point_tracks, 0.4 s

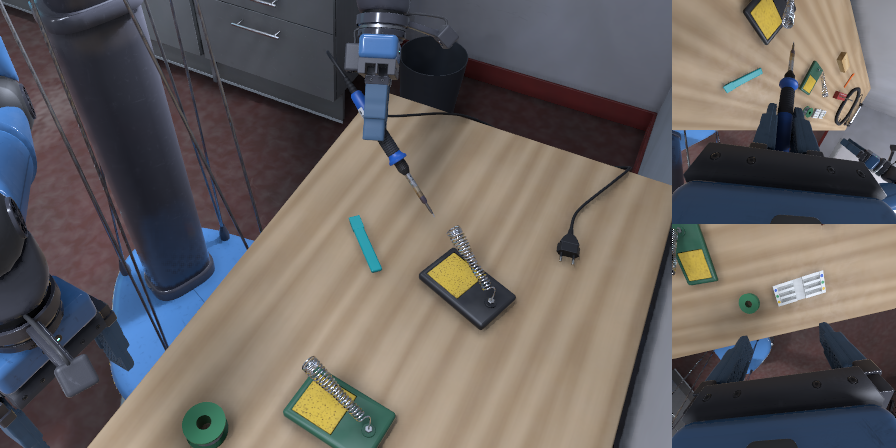R -245 165 589, 6 70 71, -52 63 -58, 94. L 53 -127 848, -6 98 17, -14 16 -98, 22. Camera 1622, -1 -65 -76
0: (24.8, 322.0, 0.504)
1: (120.8, 351.7, 0.622)
2: (29.2, 446.4, 0.556)
10: (380.3, 39.9, 0.827)
11: (372.6, 130.6, 0.827)
12: (375.0, 130.2, 0.868)

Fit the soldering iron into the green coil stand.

0: (24.3, 322.2, 0.504)
1: (120.5, 351.9, 0.622)
2: (28.8, 446.6, 0.556)
10: (320.7, 47.2, 0.769)
11: (318.6, 144.7, 0.780)
12: (320.2, 144.0, 0.800)
